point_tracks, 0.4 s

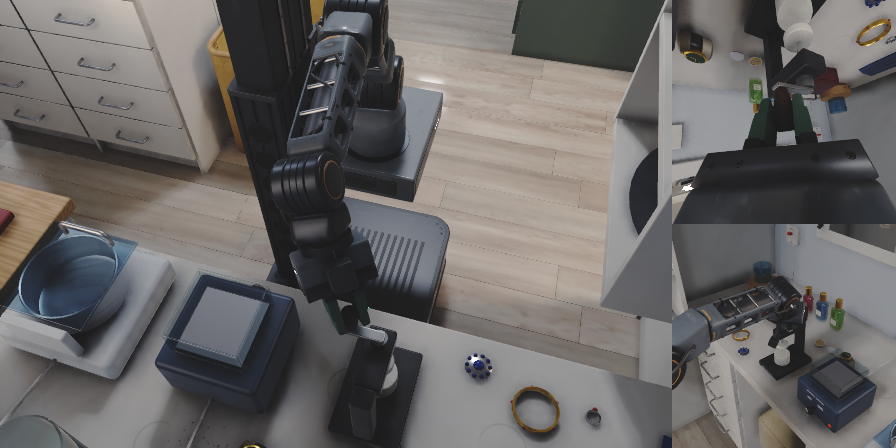R 17 122 751, 27 91 32, 93 -34 17, 22. Camera 1749, -7 -59 -80
0: (322.8, 233.3, 0.713)
1: (333.3, 321.3, 0.747)
2: (362.8, 309.6, 0.755)

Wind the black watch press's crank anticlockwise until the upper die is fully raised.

0: (321.9, 232.6, 0.712)
1: (327.0, 322.8, 0.746)
2: (367.0, 307.0, 0.756)
